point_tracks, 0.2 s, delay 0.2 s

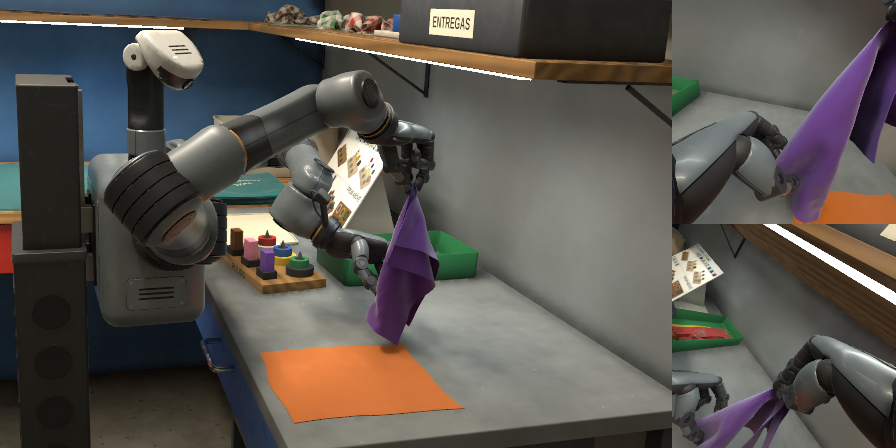R 119 -65 1384, 20 86 47, 68 -47 57, 0, tips 14 41 122, 23 46 123, 6 54 122, -14 43 56. L 92 109 1475, 37 80 -47, -85 9 -52, 29, tips 17 -22 123, 25 -67 125, 6 -68 125, -13 -40 67. Base. Camera 549, 5 -97 -24
0: (395.9, 114.5, 1.327)
1: (404.4, 185.4, 1.378)
2: (412.2, 180.0, 1.389)
3: (0.014, 0.041, 0.122)
4: (0.023, 0.046, 0.123)
5: (0.006, 0.054, 0.122)
6: (-0.014, 0.043, 0.056)
10: (361.6, 230.3, 1.532)
11: (377.0, 287.9, 1.462)
12: (400.2, 284.3, 1.487)
13: (0.017, -0.022, 0.123)
14: (0.025, -0.067, 0.125)
15: (0.006, -0.068, 0.125)
16: (-0.013, -0.040, 0.067)
base: (0.000, 0.000, 0.000)

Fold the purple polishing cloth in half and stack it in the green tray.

0: (395.9, 114.4, 1.327)
1: (404.3, 185.4, 1.378)
2: (412.2, 179.9, 1.389)
3: (0.020, 0.066, 0.109)
4: (0.022, 0.031, 0.116)
5: (0.006, 0.046, 0.118)
6: (-0.013, 0.043, 0.056)
10: (361.6, 230.3, 1.532)
11: (380.1, 287.4, 1.465)
12: (397.1, 284.8, 1.484)
13: (0.017, -0.028, 0.123)
14: (0.025, -0.058, 0.125)
15: (0.006, -0.060, 0.125)
16: (-0.013, -0.040, 0.066)
